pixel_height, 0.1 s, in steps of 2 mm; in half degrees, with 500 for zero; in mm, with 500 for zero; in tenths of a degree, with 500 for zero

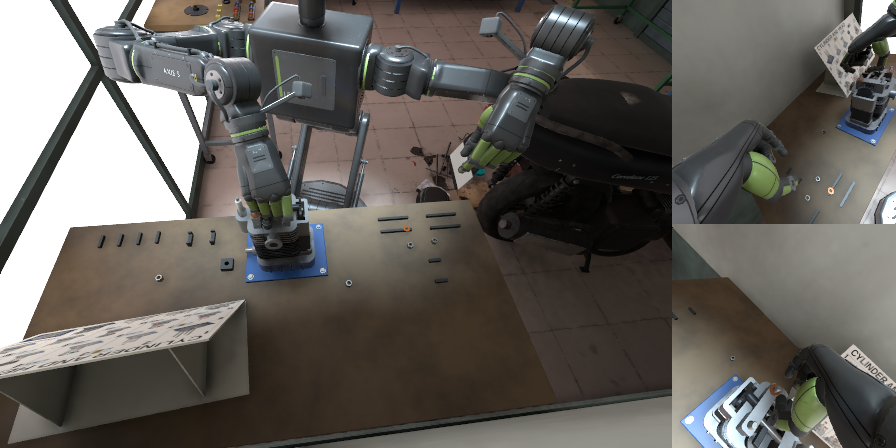R -84 471 347, 5 100 2, 36 0 -93, 15, tips 17 26 107, 17 68 108, 7 43 74, -10 40 66, -22 39 60. L 254 407 420, -24 97 7, 32 1 95, 17, tips 15 -24 125, 15 -69 125, 6 -43 75, -10 -40 66, -21 -39 60. Base. Camera 1498, 3 83 55, 100 -3 0

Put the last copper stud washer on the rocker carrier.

R280198526500500500501t500500500i500500500m500500500r500500500l500500500 L465158546500500500501t500499499i500500500m500500500r500500500l500500500 B500500500
